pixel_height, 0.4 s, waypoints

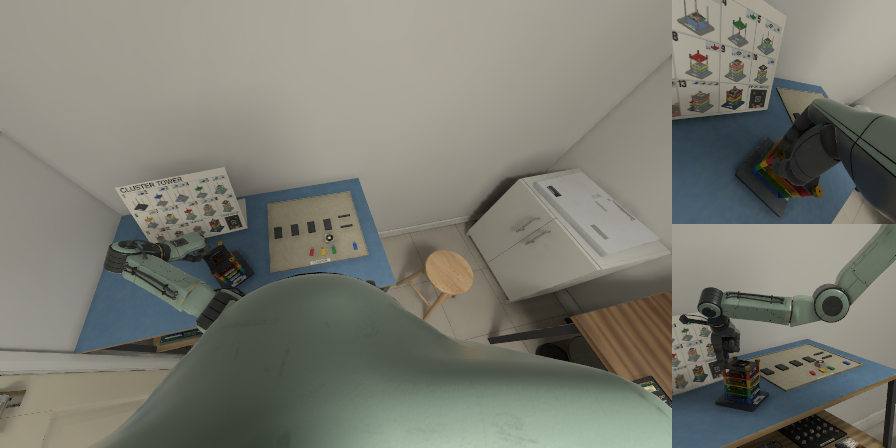R -509 784 352, -1 100 0, 58 0 81, 7, tips 20 37 148, 21 73 150, 8 54 76, -13 52 68. Base. Camera 941, 0 85 53, 100 0 0

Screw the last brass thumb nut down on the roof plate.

R201254158500482500500t500501500i499501499m500500500r500500500 B500500500
